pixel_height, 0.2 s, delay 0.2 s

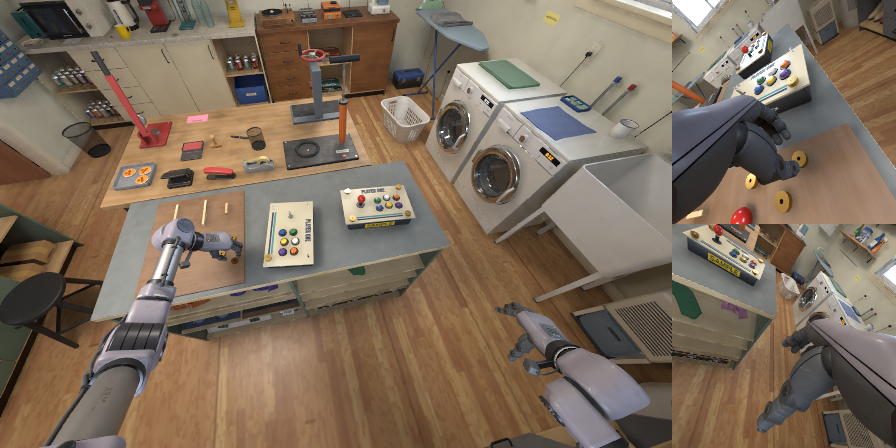R 459 661 81, 0 100 0, 20 0 98, 96, tips 15 -12 123, 26 105 124, 5 106 125, -16 106 122, -40 102 103. L -404 790 363, 0 100 0, -91 0 -42, 33, tips 15 -23 125, 23 -71 125, 5 -71 125, -11 -40 66, -27 -38 59. Base. Head 11 57. Camera 855, 0 84 54, 100 0 0

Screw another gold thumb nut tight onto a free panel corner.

R507331194 L230255061500500501500t500500500i500500500m500500500r500500500l500500499 B500500500 E499500
